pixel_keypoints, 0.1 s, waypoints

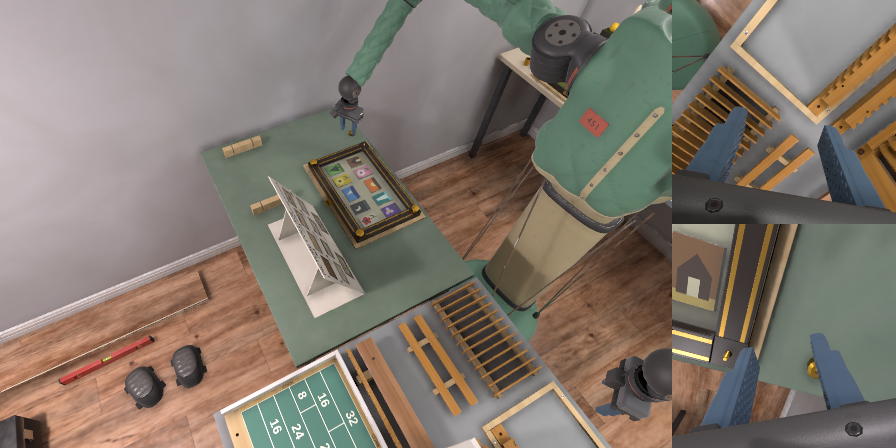R 52 -401 1670, 0 56 83, -84 -44 30, 42. L 599 382 873, 0 55 83, -53 70 -47, 58. Base. Camera 1267, 1 -56 -83

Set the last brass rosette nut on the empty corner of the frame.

R512324500517362500505354500 L801738500763780500770732500 B506532440
